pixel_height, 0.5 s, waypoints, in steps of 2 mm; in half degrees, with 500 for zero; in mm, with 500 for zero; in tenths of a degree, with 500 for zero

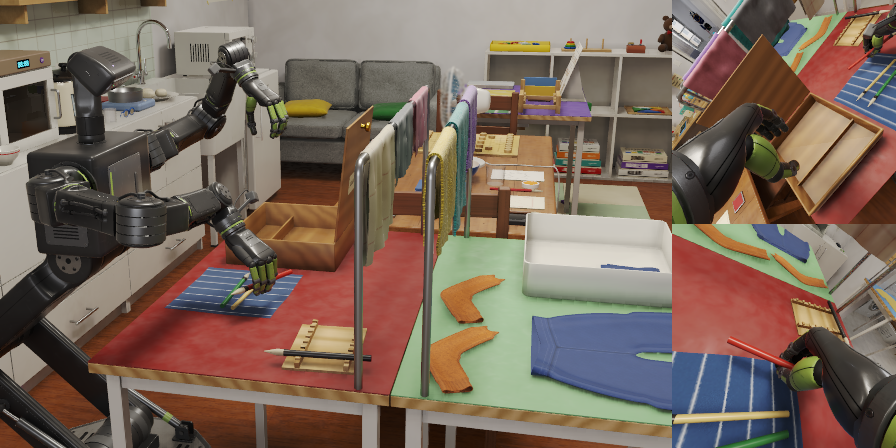R -165 695 1741, 8 99 10, 80 0 -60, 0, tips 15 45 122, 21 53 125, 4 50 124, -12 49 122, -28 62 109. L -194 431 2179, 1 100 1, -84 0 55, 50, tips 15 -14 124, 21 -79 126, 4 -80 126, -12 -80 122, -28 -81 109. Base. Camera 1527, 0 30 95, 100 1 0

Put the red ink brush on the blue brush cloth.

R250277413501471500500t503515493i499489496m500497498r500500500l500499500 L263131548500500500501t500500500m500500500l500500500 B500500500
